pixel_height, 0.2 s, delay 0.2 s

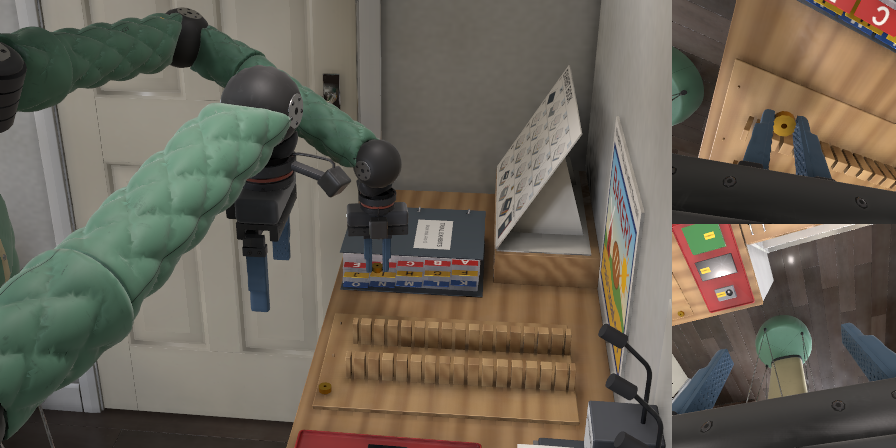R -90 594 1035, 0 100 0, -15 0 -99, 110. L 56 952 1687, -1 100 -1, 100 1 3, 20. Base. Camera 1081, -1 46 89, 100 2 0

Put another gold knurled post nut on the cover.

R270274487 L412233135500449500480
